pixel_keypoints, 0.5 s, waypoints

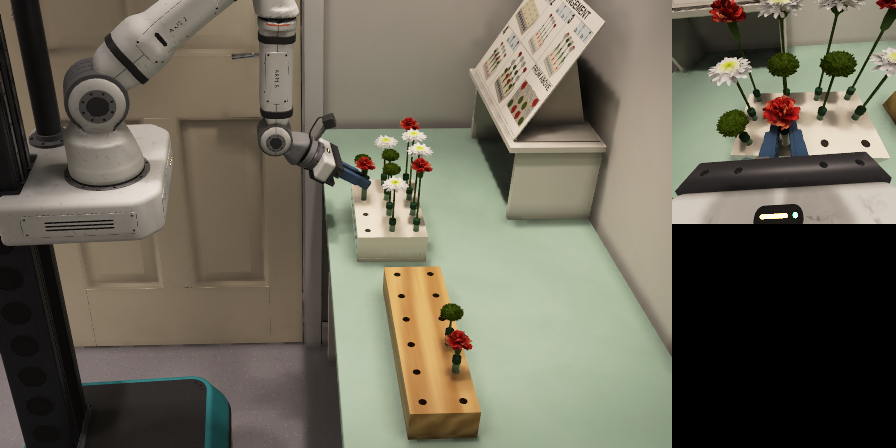R 60 -94 1737, 84 40 37, 12 52 -84, 13. Base. Camera 1750, 2 -85 -53

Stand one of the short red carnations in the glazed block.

R480415508525447505527454511 B500500500
